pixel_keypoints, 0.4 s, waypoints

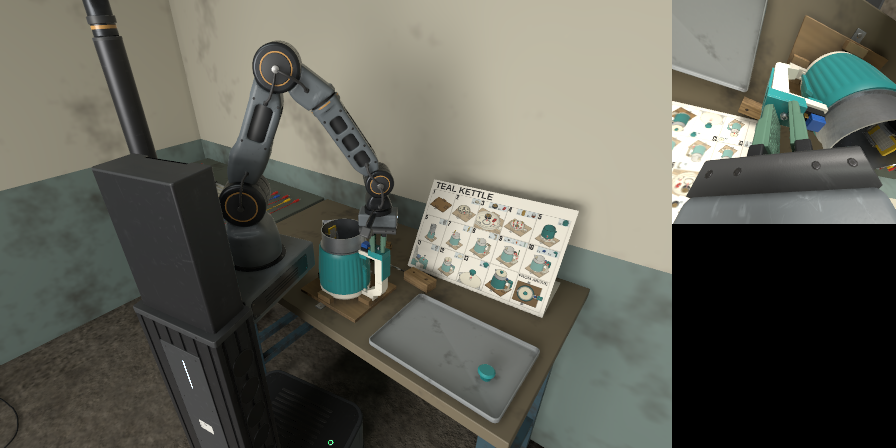R 113 57 994, 6 88 48, -98 -4 20, 15. Base. Camera 736, -6 -88 -47

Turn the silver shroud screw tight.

R541470500546527513537534487 B500500500
